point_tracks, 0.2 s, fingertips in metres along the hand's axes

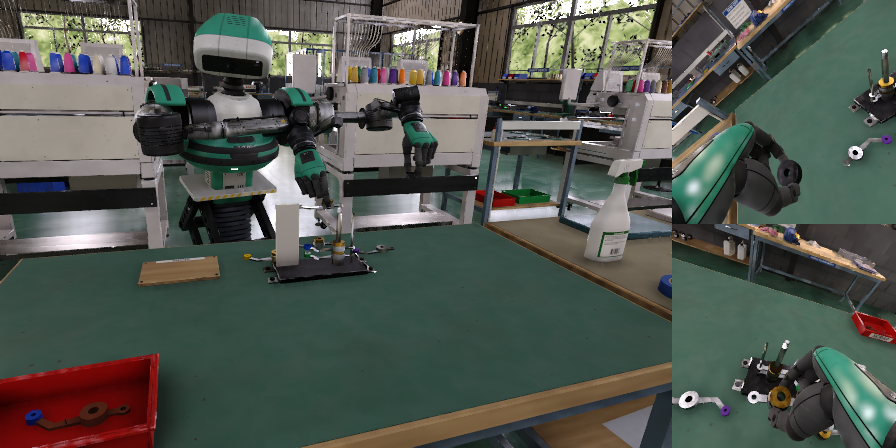R -22 -56 1078, 29 90 34, 9 33 -94, 14, tips 15 25 124, 15 65 125, 7 44 64, -10 41 57, -21 40 52. L 208 -139 1163, -4 95 32, -33 -31 89, 15, tips 16 -26 124, 16 -67 125, 7 -45 63, -10 -43 56, -22 -42 51. Base. Camera 428, 3 -95 -31
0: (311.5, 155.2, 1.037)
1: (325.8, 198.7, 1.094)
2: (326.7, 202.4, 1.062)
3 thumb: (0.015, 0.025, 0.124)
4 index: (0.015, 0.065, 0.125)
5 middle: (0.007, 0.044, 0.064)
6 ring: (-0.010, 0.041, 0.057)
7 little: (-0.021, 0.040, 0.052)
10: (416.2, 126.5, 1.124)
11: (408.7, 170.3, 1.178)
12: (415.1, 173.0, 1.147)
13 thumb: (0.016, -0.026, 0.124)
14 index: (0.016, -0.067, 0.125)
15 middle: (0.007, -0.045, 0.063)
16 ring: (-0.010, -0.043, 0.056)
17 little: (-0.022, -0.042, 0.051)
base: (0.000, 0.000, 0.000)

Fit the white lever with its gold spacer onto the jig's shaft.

0: (314.5, 141.6, 1.004)
1: (329.2, 187.9, 1.054)
2: (329.8, 190.0, 1.035)
3 thumb: (0.016, 0.040, 0.120)
4 index: (0.017, 0.052, 0.121)
5 middle: (0.007, 0.045, 0.063)
6 ring: (-0.010, 0.042, 0.056)
7 little: (-0.021, 0.041, 0.052)
10: (416.2, 126.3, 1.124)
11: (410.0, 170.7, 1.171)
12: (413.7, 172.2, 1.153)
13 thumb: (0.016, -0.040, 0.121)
14 index: (0.018, -0.053, 0.121)
17 little: (-0.021, -0.042, 0.051)
